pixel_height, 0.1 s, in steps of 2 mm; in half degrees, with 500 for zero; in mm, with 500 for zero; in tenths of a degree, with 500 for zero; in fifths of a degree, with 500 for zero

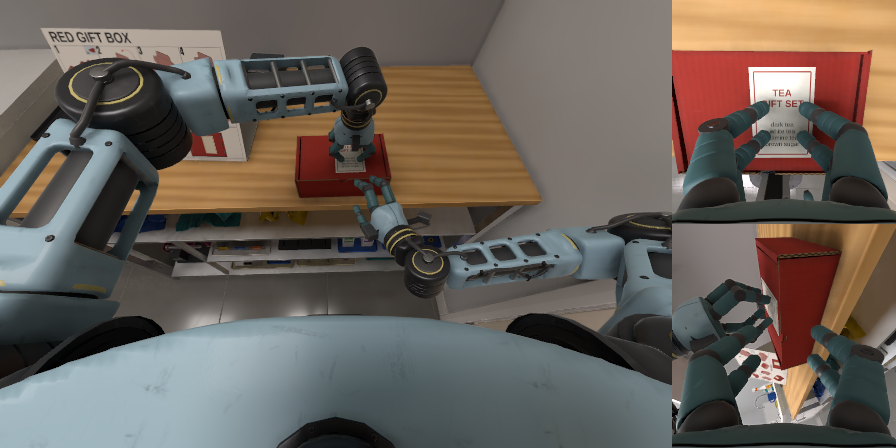R 67 428 292, -36 30 88, 2 95 -31, 56, tips 19 -36 131, 19 36 131, -19 35 131, -19 -36 131. L 37 422 424, -1 95 30, 100 0 4, 30, tips 19 23 131, 19 -23 131, -19 -23 131, -19 23 131. Base. Head 0 63. Camera 1358, 0 89 46, 100 0 0

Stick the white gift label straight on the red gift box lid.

R364195465500500500501t500500499i500500500m500500500r500500500 L349153465499500500499t500500500i500500500m500501500r500500500 B500500500 E500500
